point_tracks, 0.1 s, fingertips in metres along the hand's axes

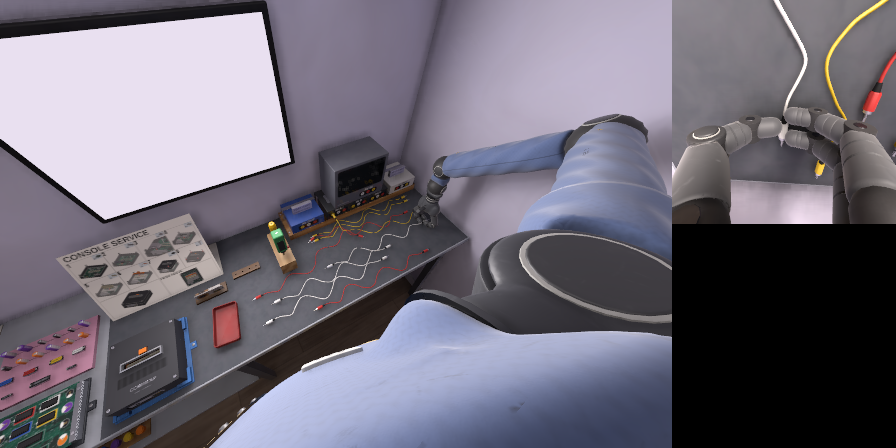R 459 -11 1175, 10 58 81, -49 -68 55, 2, tips 0 -14 159, 15 10 161, -15 12 161. Base. Head -29 52. Camera 926, 0 -62 -79
0: (428.0, 206.2, 1.078)
1: (424.0, 222.3, 1.169)
2: (421.0, 219.4, 1.181)
3 thumb: (0.000, -0.014, 0.159)
4 index: (0.015, 0.010, 0.161)
5 middle: (-0.015, 0.012, 0.161)
base: (0.000, 0.000, 0.000)
head: (-0.499, 0.900)

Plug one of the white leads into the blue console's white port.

0: (428.0, 206.2, 1.078)
1: (423.8, 222.2, 1.170)
2: (421.1, 219.6, 1.181)
3 thumb: (0.000, 0.004, 0.147)
4 index: (0.015, -0.005, 0.152)
5 middle: (-0.015, -0.003, 0.152)
